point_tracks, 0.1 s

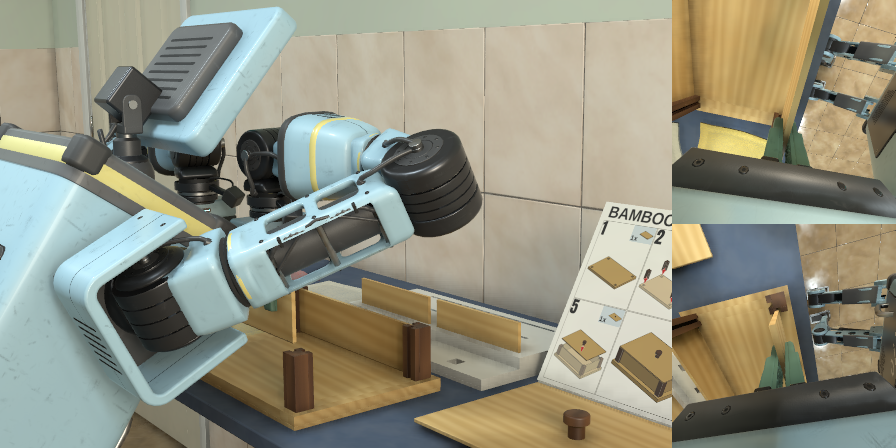R -85 108 1386, 2 99 16, -82 11 -56, 6. L -213 82 1566, 2 99 16, -82 11 -57, 6. Base. Camera 503, -2 -99 -17
0: (271.6, 215.7, 1.367)
1: (282.3, 298.7, 1.393)
2: (266.8, 301.6, 1.379)
10: (196.8, 199.5, 1.546)
11: (193.1, 275.6, 1.559)
12: (207.5, 273.3, 1.573)
base: (0.000, 0.000, 0.000)

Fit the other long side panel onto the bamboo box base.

0: (271.2, 217.2, 1.367)
1: (280.1, 300.5, 1.392)
2: (267.9, 302.7, 1.380)
10: (197.1, 201.5, 1.546)
11: (194.8, 277.2, 1.561)
12: (206.1, 275.4, 1.572)
